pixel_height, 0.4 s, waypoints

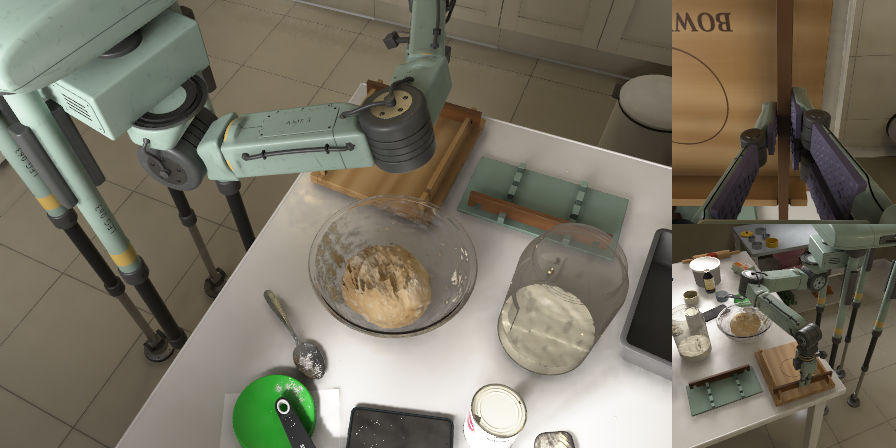R 127 848 935, 0 100 0, 48 0 88, 9. Base. Camera 912, -5 81 59, 100 6 0

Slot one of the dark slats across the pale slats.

R421102052500500500491 B500500500
